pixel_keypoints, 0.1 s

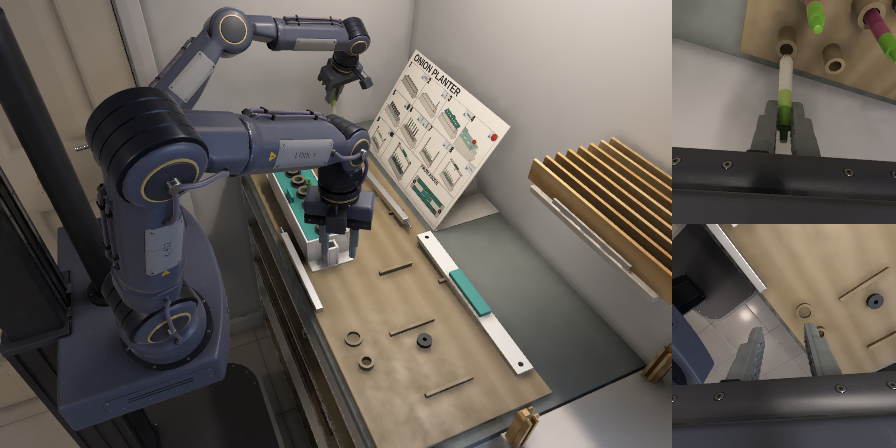R 5 43 886, -1 73 68, 99 11 -11, 38. L -11 -358 1406, -24 44 86, -80 42 -44, 12. Base. Camera 854, 0 -73 -69

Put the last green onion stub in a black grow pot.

R503457500 L505244466491293469498289467 B500500500
